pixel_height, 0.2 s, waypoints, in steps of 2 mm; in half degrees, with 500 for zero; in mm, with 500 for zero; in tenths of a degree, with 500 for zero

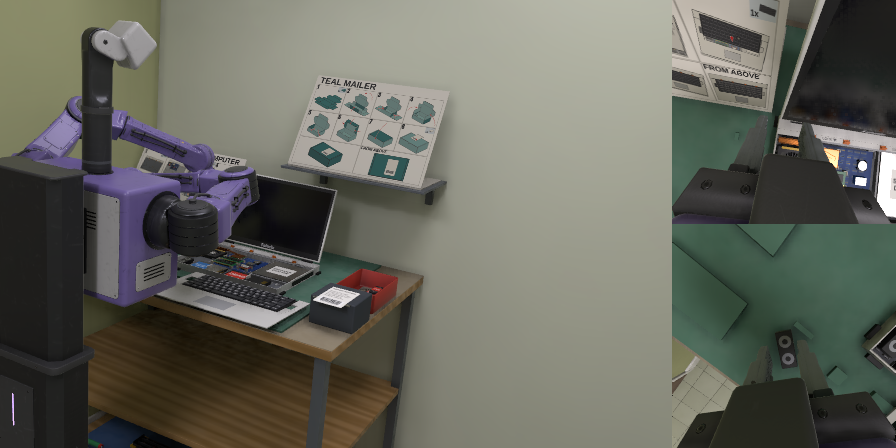R -527 606 1791, -10 97 23, 91 0 41, 34. L -319 534 2019, 23 86 45, 90 -1 -44, 41. Base. Camera 1486, 3 26 97, 100 -10 0

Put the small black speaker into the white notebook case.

R127254431 L216211476500500500500 B500500500
